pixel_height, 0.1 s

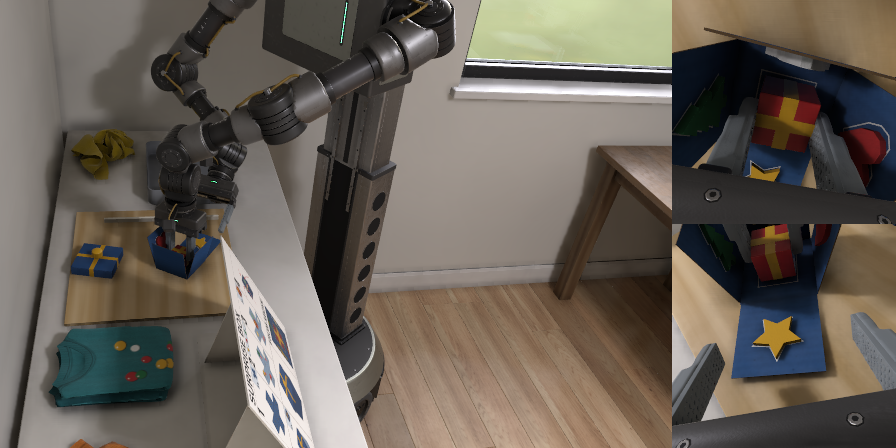R -209 984 1386, -20 56 -80, -97 1 25, 97. L -240 992 1268, 0 100 0, -94 0 33, 39. Base. Camera 1040, 8 56 82, 99 -14 0

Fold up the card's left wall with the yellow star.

R205224051501510501500 L180251047500500500494 B500500500
